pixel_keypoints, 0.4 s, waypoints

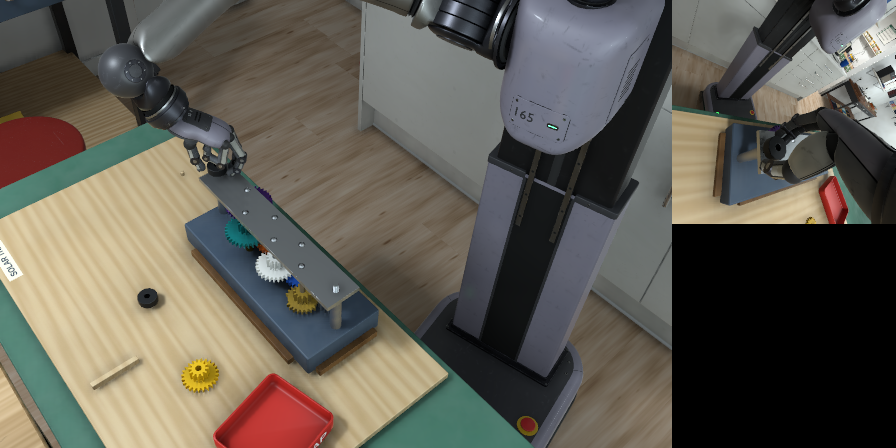R -180 -87 1052, -1 68 74, 100 4 -1, 33, tips 14 16 104, 20 61 105, 5 61 105, -8 36 47. Base. Camera 1730, 1 -68 -74

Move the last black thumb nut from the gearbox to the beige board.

R371316502373395517389428486t499499500i500502500m500502500r500498507 B500500500
